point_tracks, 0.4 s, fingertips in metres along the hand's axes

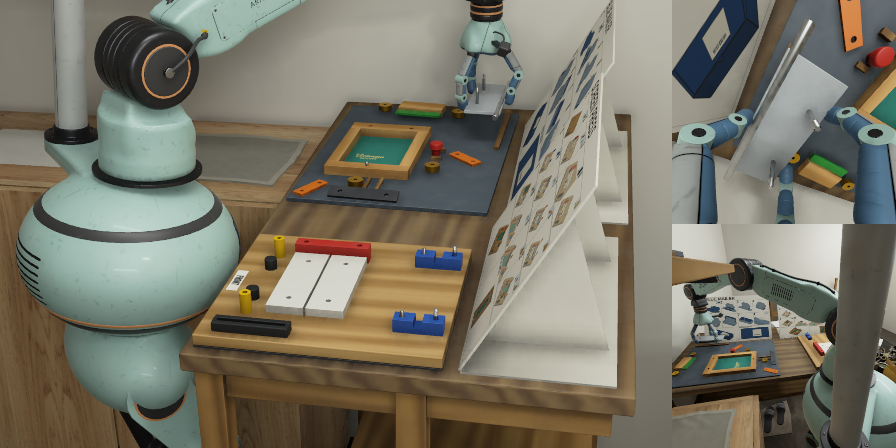R 280 -242 2113, 3 90 43, -96 -9 26, 90, tips 0 -46 148, 48 30 147, -47 31 147. Base. Camera 766, -3 -91 -42
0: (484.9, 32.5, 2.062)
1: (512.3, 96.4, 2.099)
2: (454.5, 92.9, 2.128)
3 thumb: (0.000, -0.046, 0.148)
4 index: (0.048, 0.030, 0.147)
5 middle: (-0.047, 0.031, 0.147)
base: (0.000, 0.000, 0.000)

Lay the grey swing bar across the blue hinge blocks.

0: (480.2, 25.4, 1.998)
1: (498.9, 95.2, 2.018)
2: (459.1, 84.3, 2.081)
3 thumb: (0.000, -0.026, 0.143)
4 index: (0.041, 0.016, 0.147)
5 middle: (-0.041, 0.016, 0.146)
